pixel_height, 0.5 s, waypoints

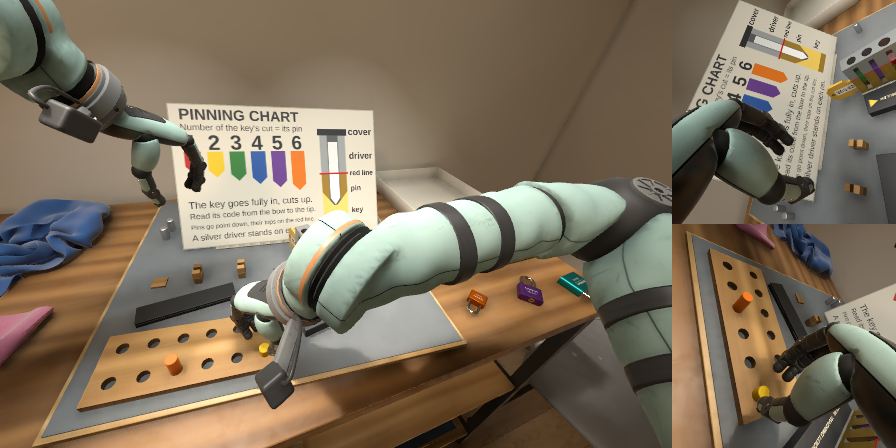R -69 318 190, 0 100 0, -82 0 57, 27, tips 13 19 104, 18 59 105, 3 59 105. L -197 177 310, -6 100 5, -47 2 -88, 36, tips 13 -15 105, 18 -64 105, 3 -64 106. Base. Head -16 17. Camera 374, 5 57 82, 100 -9 0

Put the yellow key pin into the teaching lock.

R263345034500500500501t500500500i500500500m500499500 L176189196t500500500i500500500m500501500 B500500500
